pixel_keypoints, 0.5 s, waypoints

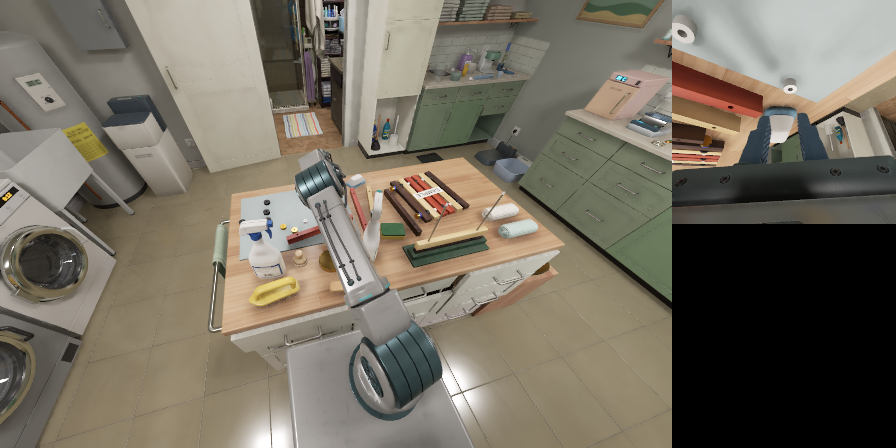R 14 -194 1046, 36 19 91, -80 -45 40, 29. Base. Head -14 48. Camera 725, 0 -67 -74

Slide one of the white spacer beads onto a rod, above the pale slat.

R490422506504440506496434505 B500500500
